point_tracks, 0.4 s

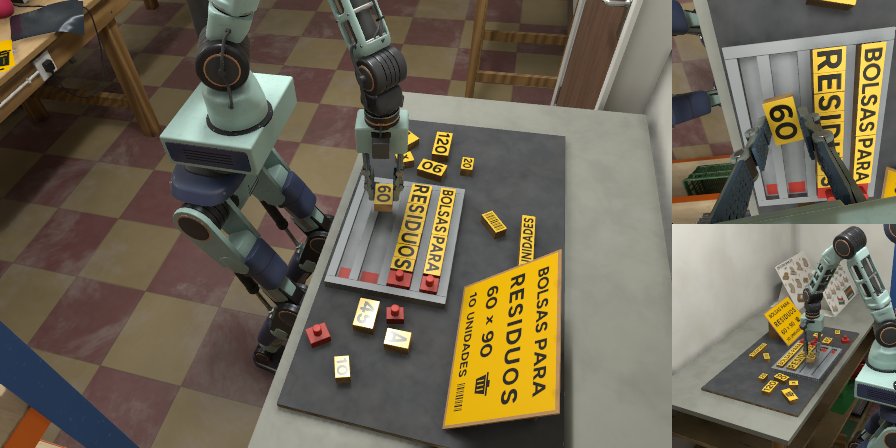R 99 -71 1081, 9 66 75, 99 4 -15, 37. Base. Camera 869, -8 -66 -75
0: (381.7, 143.9, 0.991)
1: (369.3, 188.3, 1.085)
2: (396.6, 189.0, 1.077)
base: (0.000, 0.000, 0.000)

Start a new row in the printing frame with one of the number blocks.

0: (390.0, 139.7, 1.035)
1: (379.5, 181.2, 1.131)
2: (401.2, 184.2, 1.119)
